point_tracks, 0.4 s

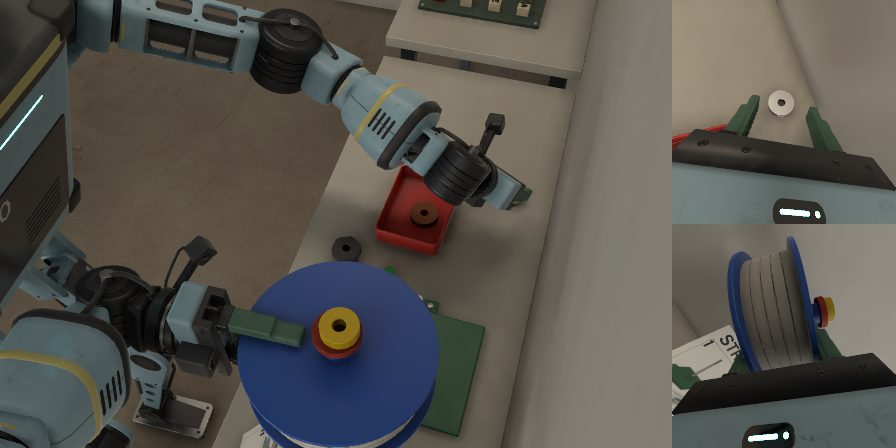R -41 129 742, 96 19 -20, -6 -58 -81, 62. L 283 -70 1208, 55 1 84, 69 57 -45, 66. Base. Camera 1020, -5 -59 -81
0: (185.8, 324.4, 0.766)
1: (298.3, 366.4, 0.776)
2: (290.1, 331.0, 0.709)
10: (477.9, 176.2, 1.108)
11: (526.5, 194.9, 1.189)
12: (485.4, 166.7, 1.228)
base: (0.000, 0.000, 0.000)

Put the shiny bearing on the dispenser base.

0: (185.4, 323.9, 0.767)
1: (296.1, 356.8, 0.757)
2: (291.0, 338.4, 0.724)
10: (477.6, 182.0, 1.118)
11: (525.5, 199.5, 1.199)
12: (484.3, 171.8, 1.238)
